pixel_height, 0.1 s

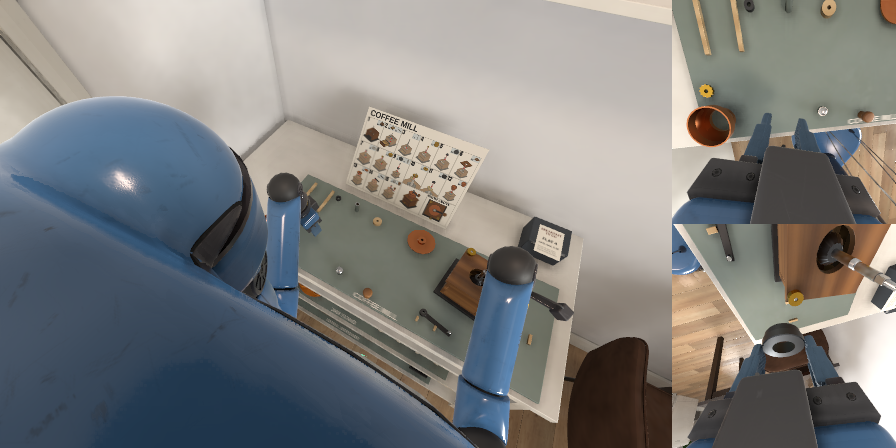R 413 677 191, 42 90 -11, 51 -13 85, 57. L -72 709 451, 19 97 18, 68 0 -73, 35. Base. Camera 882, 0 84 54, 100 0 0

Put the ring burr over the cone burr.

R512284249498472497494 L311225173 B500500500
